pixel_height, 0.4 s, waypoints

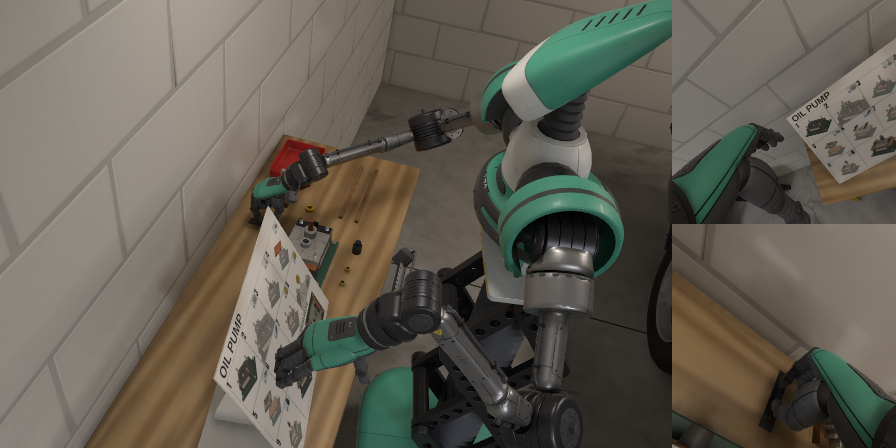R -61 1097 1215, 0 100 1, -96 0 27, 7, tips 15 31 124, 16 61 125, 7 45 62, -10 42 56, -22 42 50. L 68 790 554, 0 100 0, 100 0 -9, 96, tips 15 12 123, 21 -106 124, 4 -106 125, -13 -107 122, -28 -104 102. Base. Camera 1132, 7 67 74, 99 -11 0

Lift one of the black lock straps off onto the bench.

R265222021500500501493t501509498i502491497m500500500r500500500l501499500 L324371342
